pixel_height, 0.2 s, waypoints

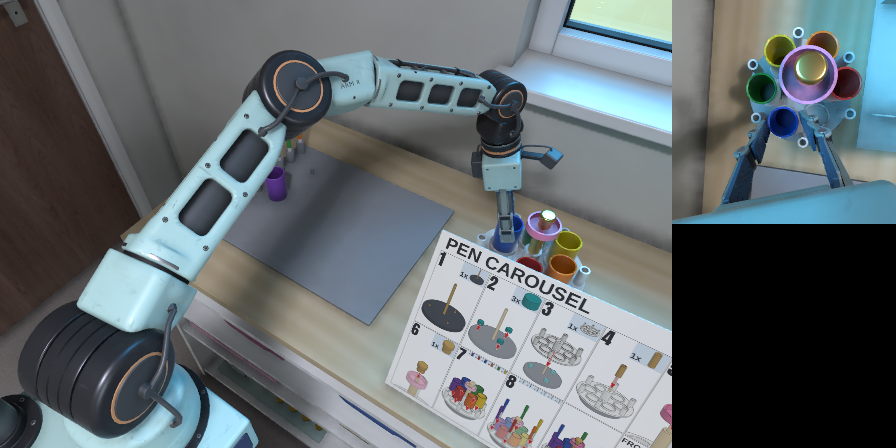R 307 707 633, 26 96 -7, -25 0 -97, 54. Base. Camera 822, -3 74 67, 100 4 0

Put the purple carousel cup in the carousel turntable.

R509197178500500500500 B501500500
